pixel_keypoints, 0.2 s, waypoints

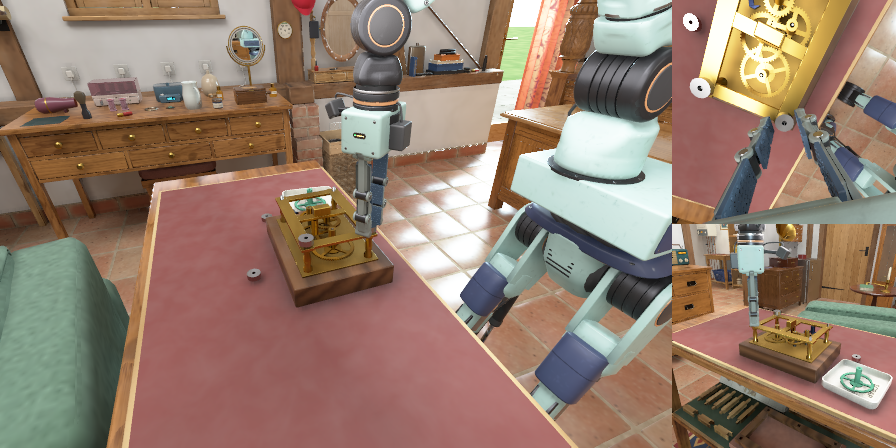R 57 -10 585, 1 85 52, 50 -45 74, 34. Base. Camera 428, -1 -86 -52

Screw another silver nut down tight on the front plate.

R536386501533501495531477506
